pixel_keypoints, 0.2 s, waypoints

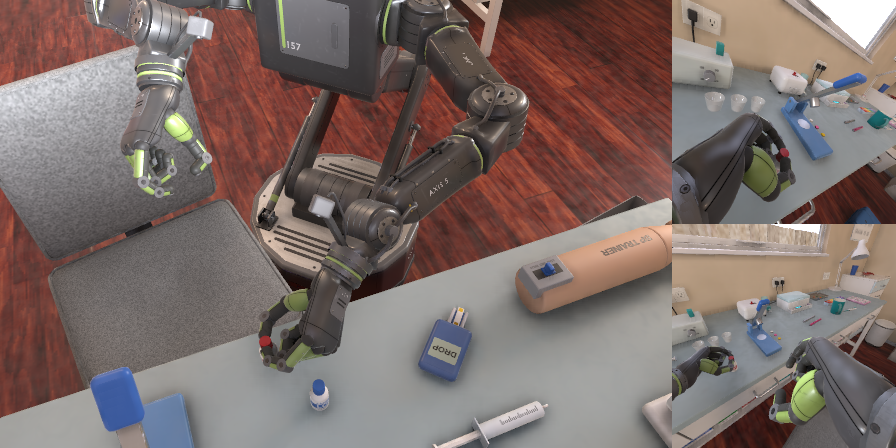R -204 -50 750, 43 83 35, -56 55 -62, 21, tips 17 22 106, 16 73 108, 6 44 74, -10 41 66, -22 40 59. L -100 162 723, -84 47 26, -21 -73 65, 3, tips 18 -33 106, 18 -58 108, 6 -45 63, -10 -42 56, -22 -42 51. Camera 720, -1 -65 -76

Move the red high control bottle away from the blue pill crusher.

R305326500362434498343455502t500502500i500498499m500500500r500500500l500500499 L511626498434660510434678514t500497498i501506497m500500500r500500500l501501500
